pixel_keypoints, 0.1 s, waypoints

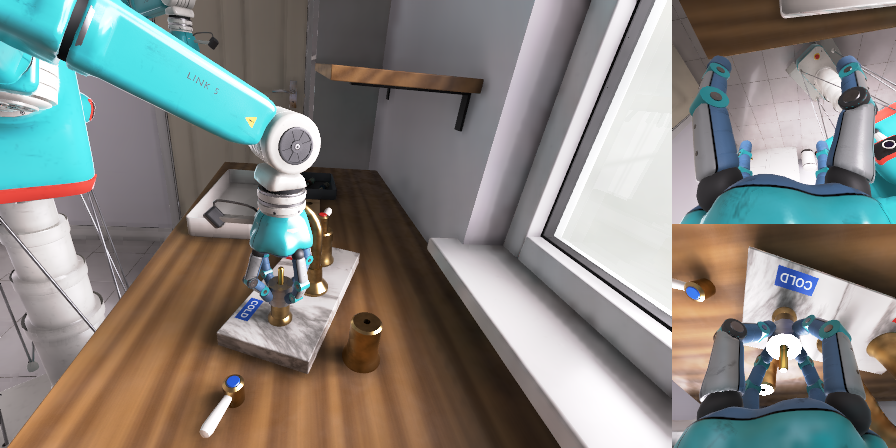R -80 93 469, -9 90 43, 71 -25 66, 28, tips 0 -21 121, 21 0 121, 0 21 122, -21 0 122. L -430 -408 933, -9 90 44, 67 38 -64, 126, tips 0 73 123, 73 0 123, 0 -73 123, -73 0 123. Base. Camera 379, 9 -89 -44

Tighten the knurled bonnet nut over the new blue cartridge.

R445481500433593530456593471t500525484i466500475m500464474r535500474 L346216500 B499500500
